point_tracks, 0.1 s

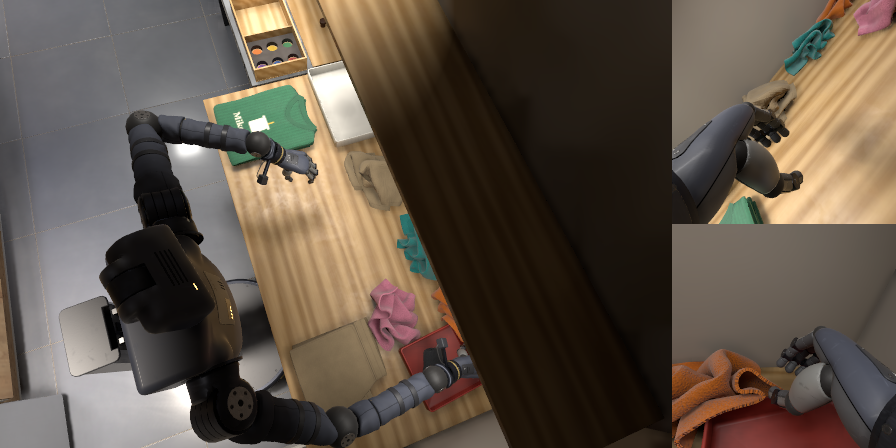R 440 396 1271, 32 -17 93, 95 2 -32, 28, tips 15 25 124, 21 68 126, 4 68 125, -12 69 122, -27 72 110. L -119 -150 1322, 1 33 95, -100 -4 3, 50, tips 15 -14 124, 21 -79 125, 4 -79 125, -13 -79 122, -28 -81 110. Base. Camera 2136, 7 -31 -95
0: (472.1, 365.2, 1.159)
1: (464.1, 345.3, 1.279)
2: (479.9, 347.1, 1.264)
3: (0.015, 0.025, 0.124)
4: (0.021, 0.068, 0.126)
5: (0.004, 0.068, 0.125)
6: (-0.012, 0.069, 0.122)
7: (-0.027, 0.072, 0.110)
10: (295.3, 161.2, 1.208)
11: (288.9, 177.9, 1.323)
12: (309.7, 178.6, 1.321)
13: (0.015, -0.014, 0.124)
14: (0.021, -0.079, 0.125)
15: (0.004, -0.079, 0.125)
16: (-0.013, -0.079, 0.122)
17: (-0.028, -0.081, 0.110)
base: (0.000, 0.000, 0.000)

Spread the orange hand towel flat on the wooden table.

0: (472.2, 363.1, 1.170)
1: (464.3, 343.6, 1.290)
2: (479.9, 345.4, 1.274)
3: (0.015, 0.025, 0.125)
10: (295.3, 161.2, 1.208)
11: (288.8, 177.9, 1.323)
12: (309.7, 178.6, 1.321)
16: (-0.013, -0.078, 0.122)
